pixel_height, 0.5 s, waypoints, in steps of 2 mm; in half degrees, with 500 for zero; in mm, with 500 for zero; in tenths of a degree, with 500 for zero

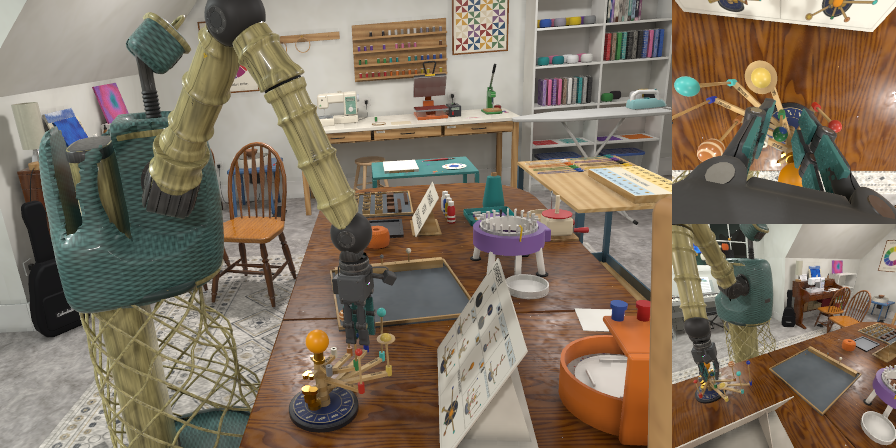R 8 609 1060, 2 100 0, -35 1 -94, 34. Base. Camera 1560, -2 32 95, 100 8 0

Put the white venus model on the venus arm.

R361302501499499499500 B500500500
